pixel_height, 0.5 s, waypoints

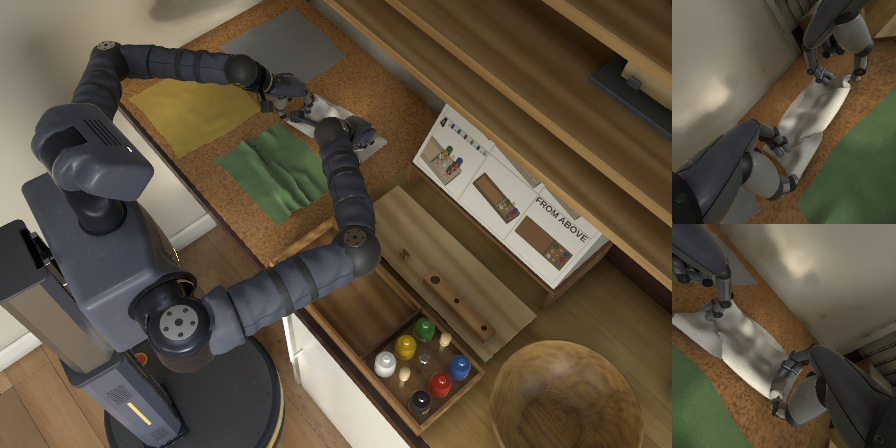R 36 1293 963, 3 100 4, 51 -5 86, 33, tips 15 23 124, 24 71 125, 6 71 125, -10 40 66, -21 39 59. L -104 1296 1073, 4 100 2, -91 5 -42, 33, tips 15 -23 125, 24 -71 126, 6 -71 126, -10 -40 66, -21 -39 60. Base. Camera 1332, 0 87 50, 100 0 0

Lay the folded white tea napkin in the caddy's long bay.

R349153014501498500501t500500500i500500500m500500500r500500500l500500500 L293119015500499500500t500499500i500500500m500500500r500500499l500500500 B500500500
